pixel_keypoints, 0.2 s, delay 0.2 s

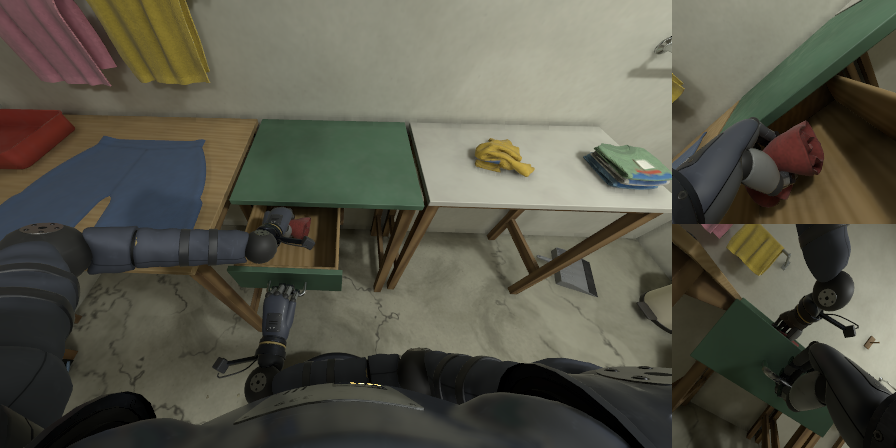R -148 189 645, 5 -16 99, 2 -99 -16, 0, tips 15 42 123, 20 51 123, 5 48 125, -12 52 121, -27 54 109. L -143 15 732, 2 33 95, -4 94 -32, 15, tips 16 -27 125, 21 -57 126, 4 -58 125, -12 -51 122, -27 -53 109. Base. Head -3 54. Camera 1344, 0 -59 -81

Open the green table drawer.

R430639491445607492444597492t504534480i499483491m500494497r501490494l502494498 L444505501452533496453523493t499496499i500502500m500500499r500501500l500499500 E501499
